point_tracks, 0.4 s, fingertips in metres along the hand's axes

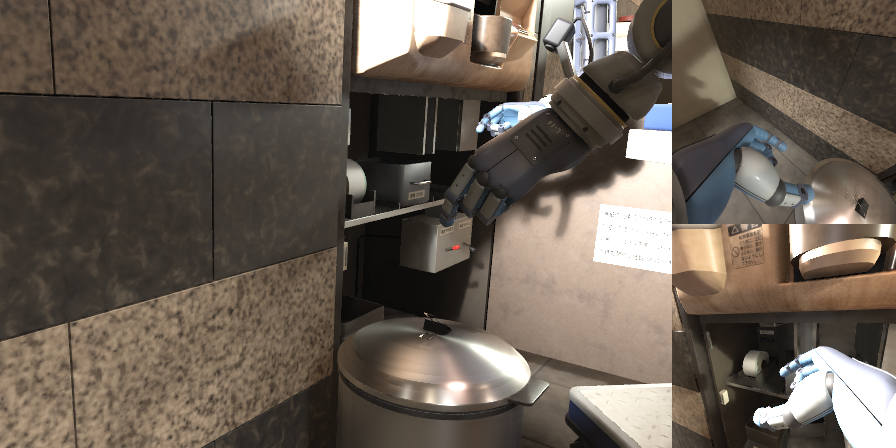R 310 -177 1124, -64 63 -44, -74 -36 57, 33, tips 13 7 105, 13 70 106, 5 37 62, -9 34 55. L 135 -18 557, -16 56 81, 86 -33 39, 35, tips 13 -7 105, 13 -73 105, 5 -37 62, -9 -34 56. Camera 680, 3 -98 -20
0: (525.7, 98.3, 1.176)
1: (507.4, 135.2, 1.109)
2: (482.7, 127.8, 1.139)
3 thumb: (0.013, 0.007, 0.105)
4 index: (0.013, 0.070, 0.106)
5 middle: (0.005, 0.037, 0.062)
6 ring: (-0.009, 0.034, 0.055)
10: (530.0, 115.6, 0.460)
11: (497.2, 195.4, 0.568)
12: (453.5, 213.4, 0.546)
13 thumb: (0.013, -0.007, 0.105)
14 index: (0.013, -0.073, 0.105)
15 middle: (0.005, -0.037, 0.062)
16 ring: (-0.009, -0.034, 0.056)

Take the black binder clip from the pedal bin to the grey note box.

0: (490.5, 103.3, 1.119)
1: (481.0, 140.3, 1.037)
2: (452.8, 140.3, 1.071)
3 thumb: (0.013, 0.006, 0.105)
4 index: (0.013, 0.072, 0.106)
6 ring: (-0.009, 0.034, 0.056)
10: (487.6, 97.9, 0.465)
11: (469.8, 192.1, 0.565)
12: (431.8, 211.2, 0.542)
13 thumb: (0.013, -0.010, 0.105)
14 index: (0.013, -0.069, 0.105)
